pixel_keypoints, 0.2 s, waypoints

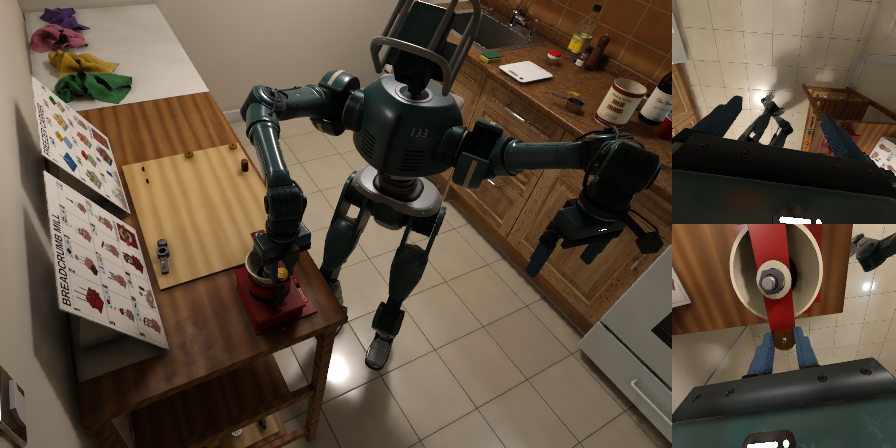R -120 108 984, -11 71 70, 84 -32 45, 27. L 394 67 780, -10 70 70, -94 16 -29, 110. Base. Camera 989, 10 -70 -71

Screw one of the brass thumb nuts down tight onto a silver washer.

R446515500434580496455563503 L758481500692565500751545500
